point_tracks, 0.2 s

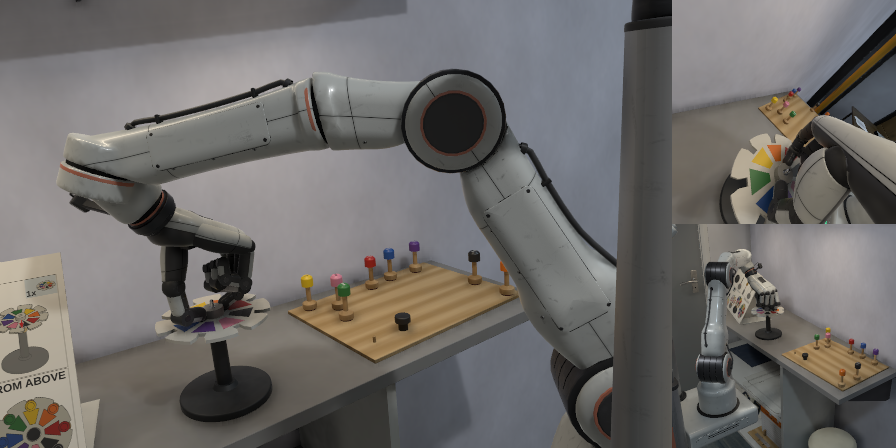R -181 140 840, 12 96 27, 64 -28 71, 15, tips 24 40 155, 25 87 156, 9 64 89, -14 61 80, -31 59 72. Base. Camera 469, -10 -96 -26
0: (201.2, 240.0, 0.808)
1: (206.3, 319.5, 0.828)
2: (224.5, 310.5, 0.853)
3: (0.024, 0.040, 0.155)
4: (0.025, 0.087, 0.156)
5: (0.009, 0.064, 0.089)
6: (-0.014, 0.061, 0.080)
7: (-0.031, 0.059, 0.072)
base: (0.000, 0.000, 0.000)

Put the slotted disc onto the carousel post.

0: (201.2, 240.4, 0.807)
1: (206.1, 320.1, 0.827)
2: (224.8, 310.6, 0.853)
3: (0.024, 0.038, 0.155)
4: (0.025, 0.089, 0.156)
6: (-0.014, 0.061, 0.079)
7: (-0.030, 0.059, 0.072)
